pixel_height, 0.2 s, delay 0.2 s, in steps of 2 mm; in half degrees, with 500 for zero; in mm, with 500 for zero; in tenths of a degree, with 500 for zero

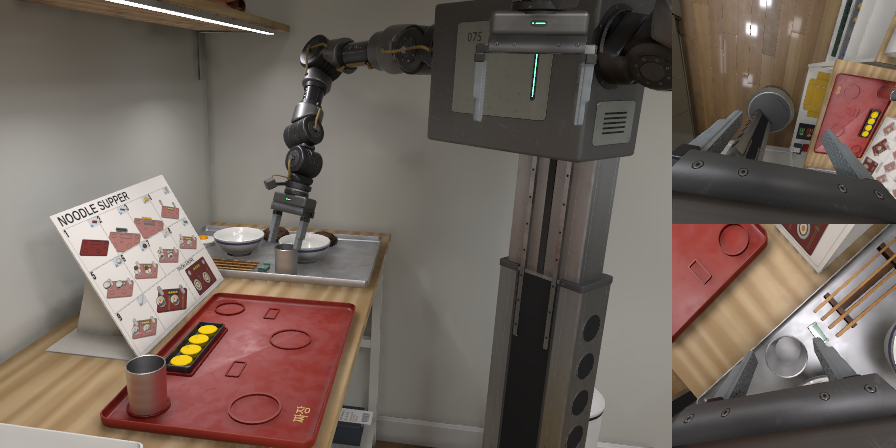R -122 428 1383, -22 94 -26, -78 0 63, 78. L 244 50 732, 0 100 0, -97 0 23, 110. Base. Camera 1324, 1 26 96, 100 -2 0

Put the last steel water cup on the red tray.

R284253431 L526112637 B500500500
